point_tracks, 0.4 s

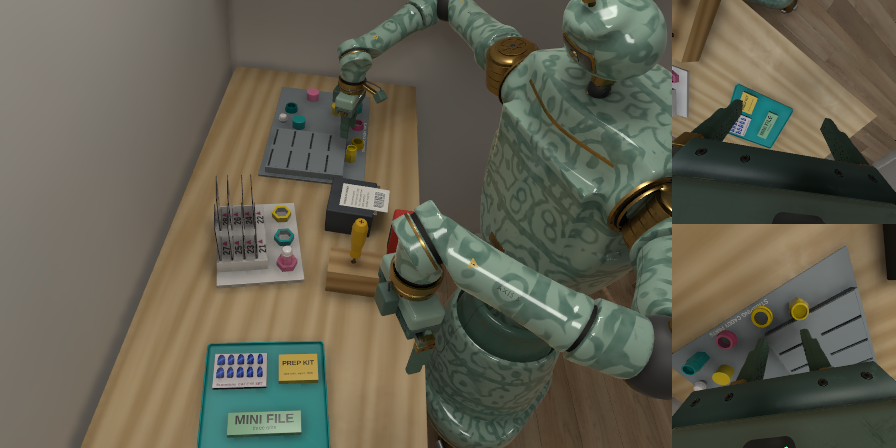R 32 -259 1434, -6 69 72, -36 66 -66, 45. L 93 159 791, -8 68 73, 30 72 -63, 110. Base. Camera 955, 8 -68 -73
0: (350.7, 88.2, 1.348)
1: (351.2, 120.6, 1.456)
2: (342.8, 133.6, 1.413)
10: (412.2, 281.4, 0.704)
11: (414.5, 368.4, 0.750)
12: (381.8, 294.6, 0.833)
base: (0.000, 0.000, 0.000)

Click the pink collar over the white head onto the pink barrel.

0: (359.5, 77.1, 1.420)
1: (360.4, 108.9, 1.528)
2: (350.9, 120.6, 1.486)
10: (412.1, 281.5, 0.704)
11: (414.4, 368.6, 0.750)
12: (381.7, 294.8, 0.832)
